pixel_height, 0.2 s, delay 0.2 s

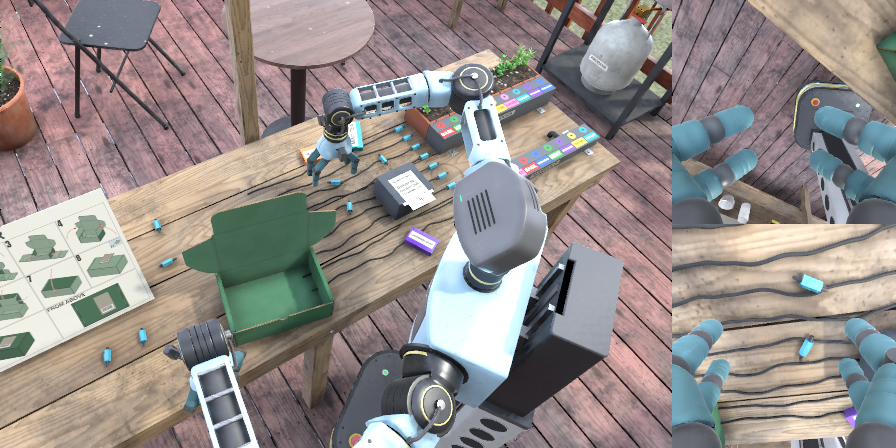R 61 1061 900, 0 100 0, 91 0 42, 92, tips 19 -54 132, 19 54 131, -19 55 132, -19 -55 132. L -156 1022 311, 0 100 -1, 36 1 93, 39, tips 18 27 112, 19 -28 112, -19 -28 112, -19 27 112. Base. Camera 1171, 6 82 57, 100 -7 0

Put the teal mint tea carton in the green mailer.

R341148090501517500487t500506500i500493500m500495500r500506500 L218387149500500500501t500500500i500500500m500500500r500500500 B500500500
